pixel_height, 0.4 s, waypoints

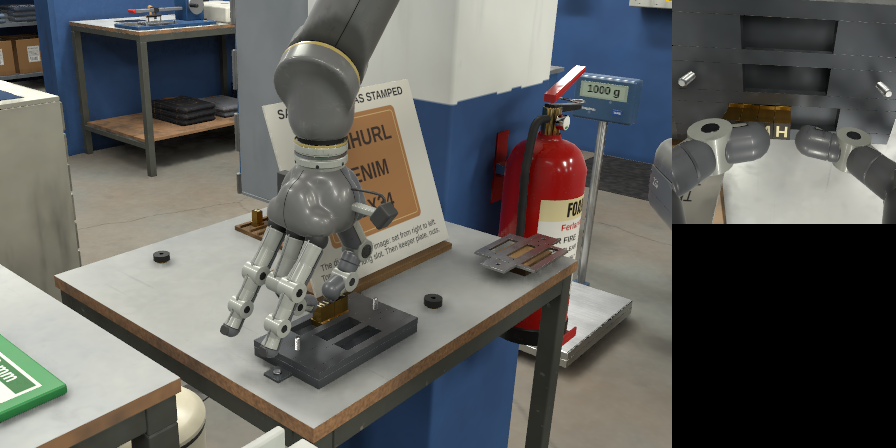R -16 403 796, -1 100 3, -68 2 -73, 16, tips 0 -22 158, 30 108 170, 0 18 161, -30 111 168. Base. Camera 446, 0 35 94, 100 -1 0

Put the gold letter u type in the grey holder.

R293280070500510500498t500501500i500513490m500500499r500508494 B500500500
